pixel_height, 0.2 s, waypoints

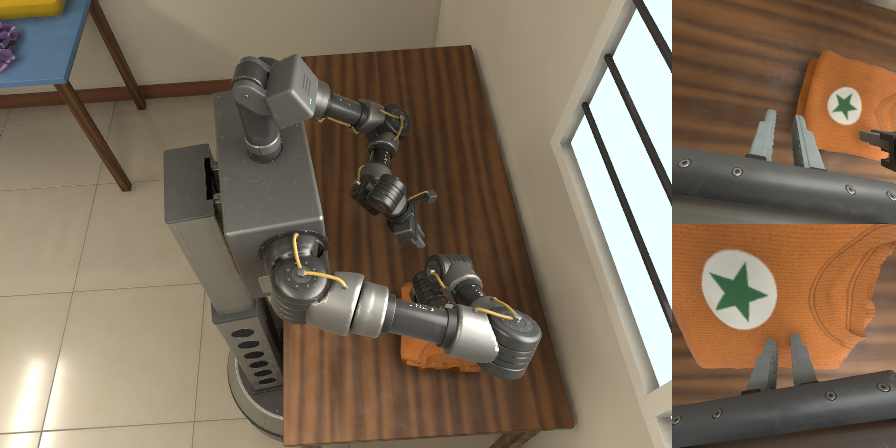R 164 1339 530, 0 100 0, 23 0 -97, 16. L 165 1245 727, 44 89 -8, -4 -7 -100, 20. Base. Camera 1427, -4 85 53, 100 4 0

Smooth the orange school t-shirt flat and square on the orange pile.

R420323073500500500500 L419238182 B500500500
